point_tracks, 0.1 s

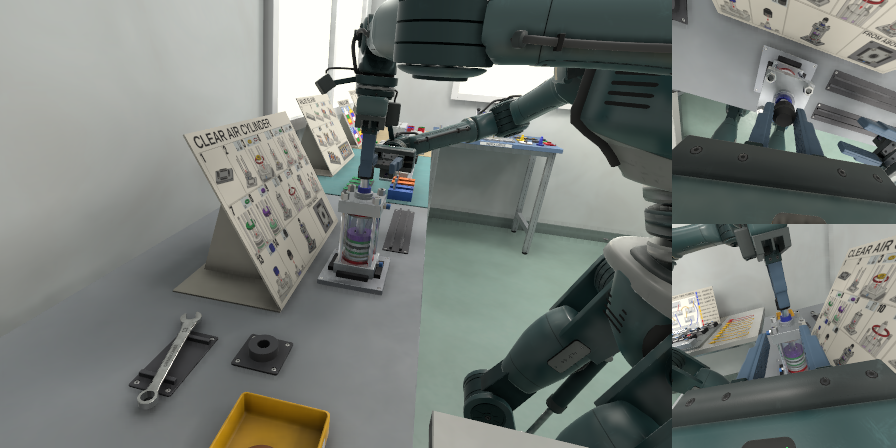R 92 -120 801, -32 33 -89, -94 -18 27, 40. L 54 -100 684, -9 93 36, 14 -35 93, 27. Base. Camera 1143, 7 -93 -37
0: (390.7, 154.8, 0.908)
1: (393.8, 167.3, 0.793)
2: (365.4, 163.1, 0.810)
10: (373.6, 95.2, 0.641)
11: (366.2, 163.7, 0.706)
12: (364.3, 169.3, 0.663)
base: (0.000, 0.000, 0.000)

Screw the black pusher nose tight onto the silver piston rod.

0: (391.1, 154.2, 0.916)
1: (394.4, 166.4, 0.802)
2: (366.3, 162.3, 0.818)
10: (373.2, 96.7, 0.642)
11: (365.5, 166.6, 0.695)
12: (364.7, 169.0, 0.676)
